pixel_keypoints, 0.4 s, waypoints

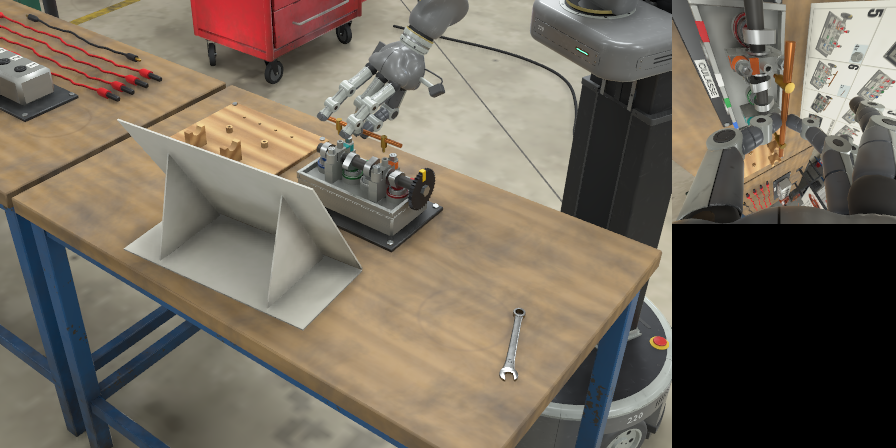R 53 -187 1660, -51 81 30, -54 -3 -84, 3, tips 0 -15 175, 30 94 176, 0 12 177, -30 95 176. Base. Camera 1803, -1 -81 -58

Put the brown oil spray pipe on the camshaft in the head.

R560277501529357499525356502t500512495i500500500m500481491r500500500
